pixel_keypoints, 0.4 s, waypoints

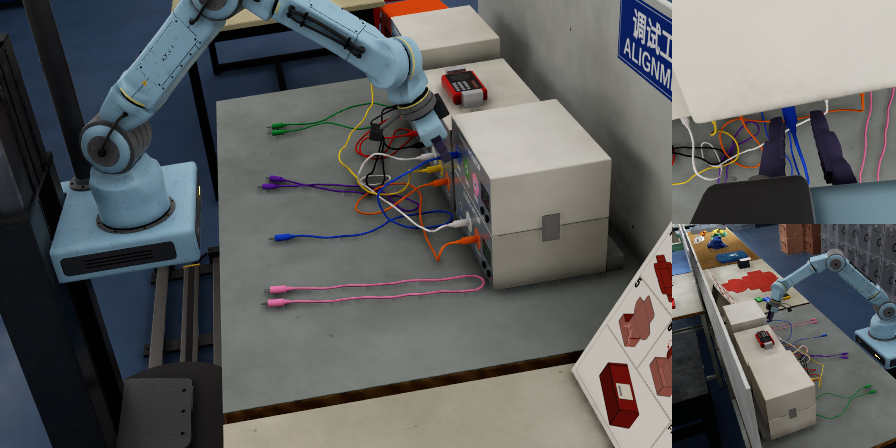R 193 -139 1589, 49 72 49, 12 50 -86, 24. Base. Camera 889, -11 -85 -51

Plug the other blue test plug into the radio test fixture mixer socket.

R501310509535383500531400501 B500500500
